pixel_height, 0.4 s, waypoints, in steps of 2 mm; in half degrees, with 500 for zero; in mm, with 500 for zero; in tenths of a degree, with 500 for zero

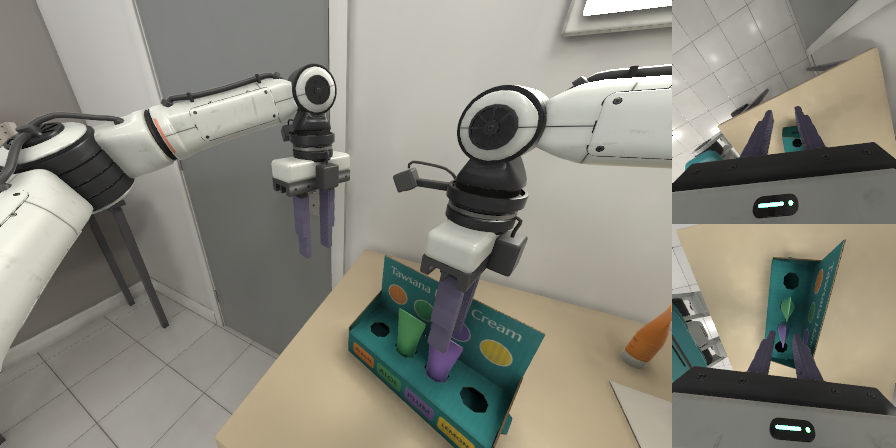R 150 274 235, 0 100 0, 73 0 68, 32. L -38 239 401, -1 100 1, 72 0 69, 40. Base. Camera 1271, 0 44 90, 100 0 0

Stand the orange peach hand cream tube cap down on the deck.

R447325504500500500508 L315244516 B500500500
